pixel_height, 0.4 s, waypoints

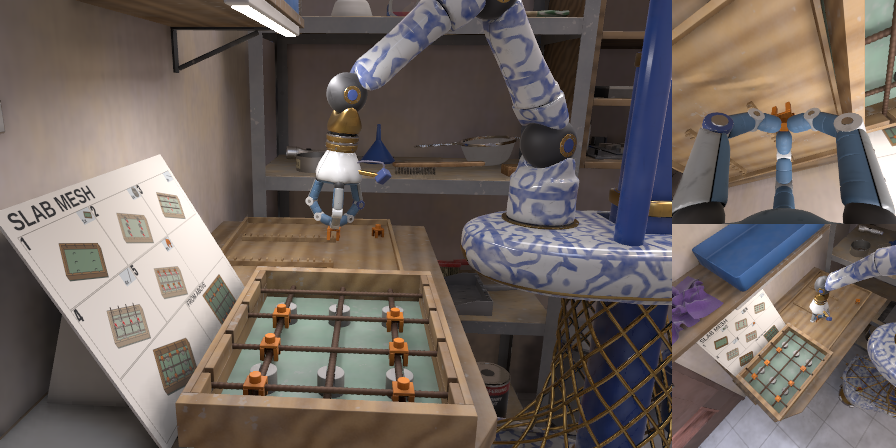R -2 273 986, -9 100 2, -83 -6 -55, 8, tips 0 -12 132, 11 6 132, -10 6 132. Base. Camera 390, 0 26 97, 100 -1 0

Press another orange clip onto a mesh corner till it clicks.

R383257104500496498501t500517486i476485474m523487476 B500500500
